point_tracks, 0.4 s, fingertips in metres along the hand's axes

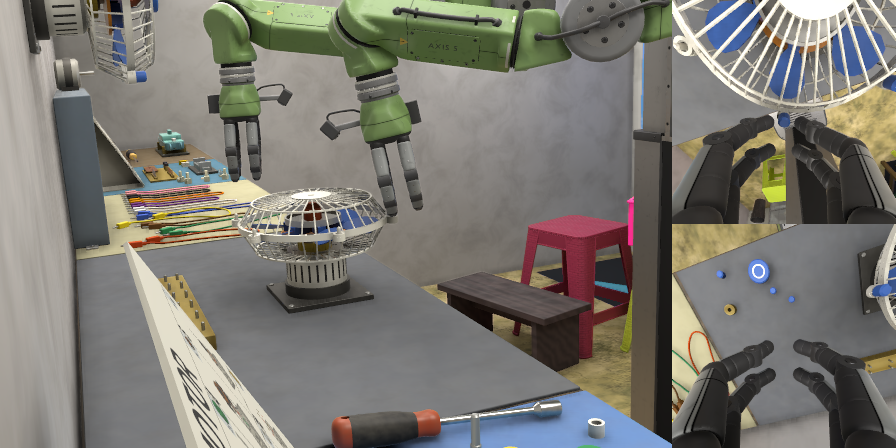R -156 -92 1347, 7 97 22, 5 22 -97, 21, tips 18 -18 146, 18 18 146, -18 18 146, -18 -18 147. L 96 -34 1106, 24 95 21, 6 -22 97, 22, tips 18 19 146, 18 -19 147, -18 -17 147, -18 17 146. Base. Camera 355, -7 -97 -22
0: (238.6, 100.4, 1.320)
1: (245.9, 168.4, 1.367)
2: (244.4, 171.9, 1.327)
3 thumb: (0.018, -0.018, 0.146)
4 index: (0.018, 0.018, 0.146)
5 middle: (-0.018, 0.018, 0.146)
6 ring: (-0.018, -0.018, 0.147)
10: (383.5, 117.2, 1.081)
11: (402.2, 196.7, 1.126)
12: (403.0, 202.4, 1.085)
13 thumb: (0.018, 0.019, 0.146)
14 index: (0.018, -0.019, 0.147)
15 middle: (-0.018, -0.017, 0.147)
16 ring: (-0.018, 0.017, 0.146)
base: (0.000, 0.000, 0.000)

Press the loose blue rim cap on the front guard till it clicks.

5 middle: (-0.018, 0.018, 0.147)
10: (390.5, 110.2, 1.055)
11: (402.1, 189.6, 1.112)
12: (403.2, 198.2, 1.073)
15 middle: (-0.018, -0.019, 0.146)
16 ring: (-0.018, 0.018, 0.147)
